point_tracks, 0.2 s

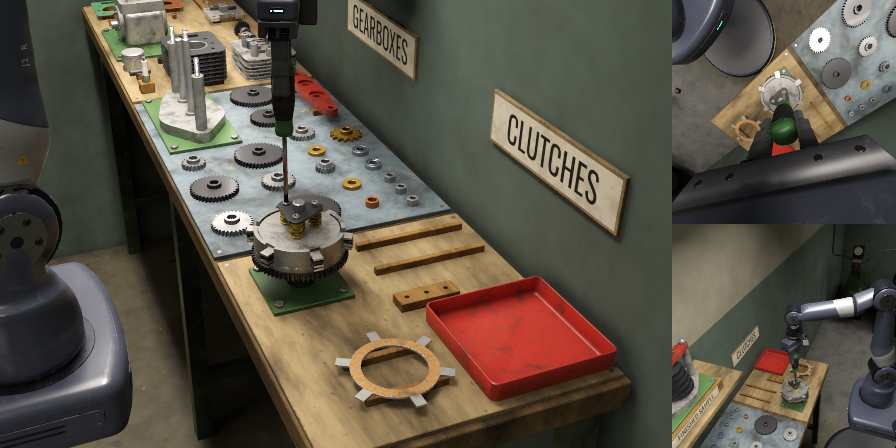R -69 -183 1120, -1 87 50, 2 -50 87, 31. Base. Camera 715, 0 -86 -51
0: (279.3, -14.6, 1.060)
1: (279.7, 87.0, 1.098)
2: (282.6, 72.7, 1.142)
base: (0.000, 0.000, 0.000)

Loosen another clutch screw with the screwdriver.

0: (278.5, -20.2, 1.057)
1: (276.2, 80.2, 1.100)
2: (285.8, 69.1, 1.135)
